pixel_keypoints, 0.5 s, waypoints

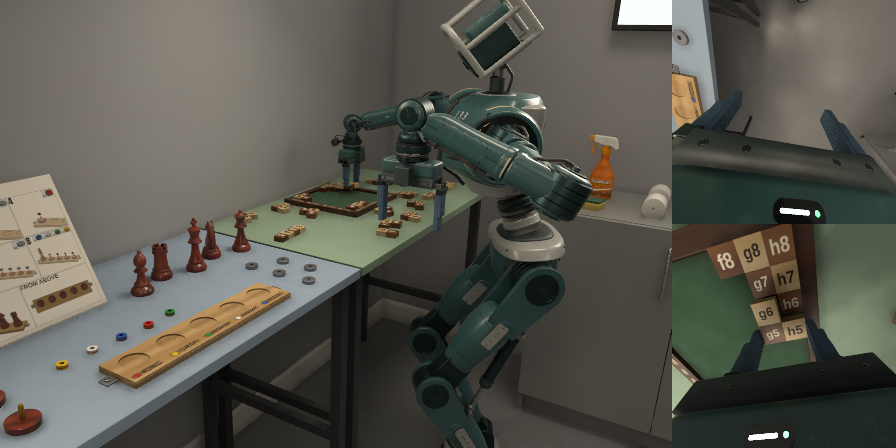R 55 -151 2154, -1 95 30, 53 -25 81, 58. L 146 -10 1201, -2 95 30, 83 18 -52, 110. Base. Camera 1373, 2 -95 -31

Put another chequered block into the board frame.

R515389502509442504519437500 B500500500
